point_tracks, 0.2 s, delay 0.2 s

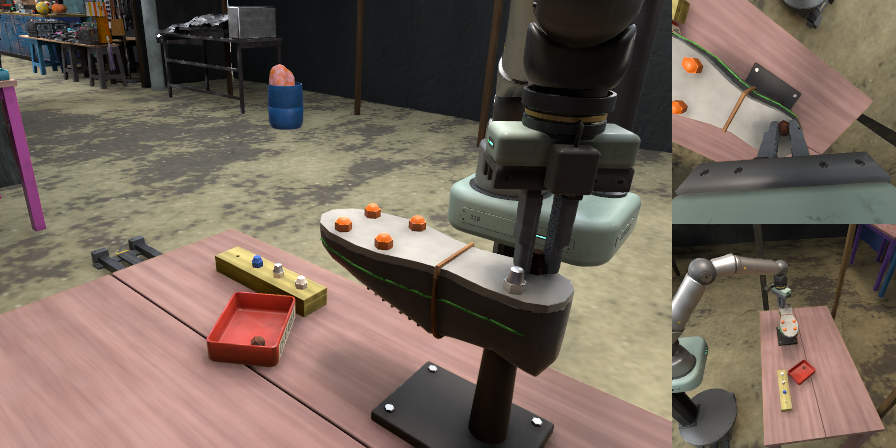R 185 31 478, -1 92 40, 100 3 -3, 15. Base. Camera 430, 2 -92 -40
0: (560.9, 127.3, 0.430)
1: (517.1, 255.7, 0.479)
2: (555.4, 256.9, 0.478)
base: (0.000, 0.000, 0.000)

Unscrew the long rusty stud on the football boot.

0: (561.3, 126.3, 0.429)
1: (531.9, 259.4, 0.470)
2: (540.8, 252.3, 0.484)
